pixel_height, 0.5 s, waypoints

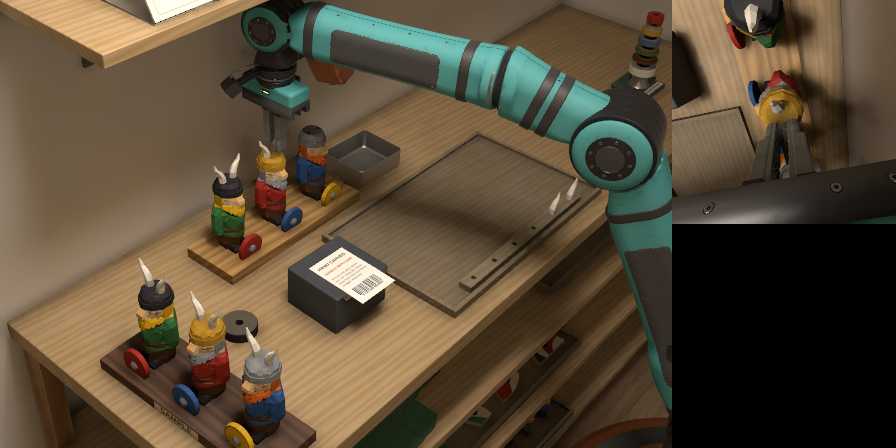R -74 873 1358, 0 100 0, -76 0 65, 10. Base. Camera 1043, 2 61 79, 100 -3 0

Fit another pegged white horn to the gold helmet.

R275143165500500500490 B500500500
